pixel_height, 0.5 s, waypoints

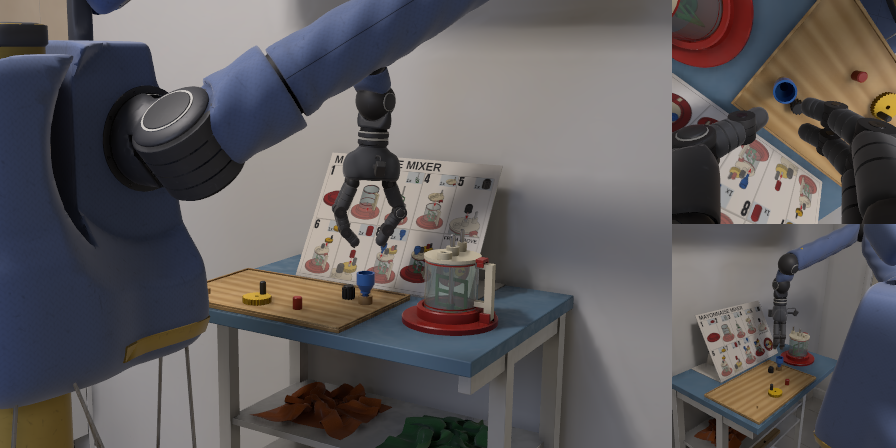R 63 372 1803, -5 100 -1, -99 -5 -12, 33, tips 0 -29 177, 15 27 178, -15 27 178. Camera 514, 0 19 98, 100 0 0

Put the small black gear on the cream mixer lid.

R350268068501487502501t500500500i500500500m500500501
